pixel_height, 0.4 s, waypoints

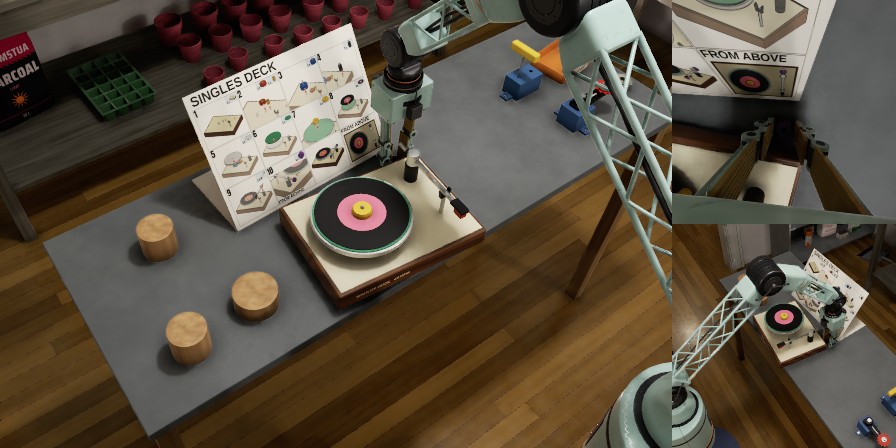R 161 1180 1214, 0 100 0, 83 0 56, 38. Camera 1207, 1 76 64, 100 -1 0

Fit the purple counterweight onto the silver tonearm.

R394156026500500500486
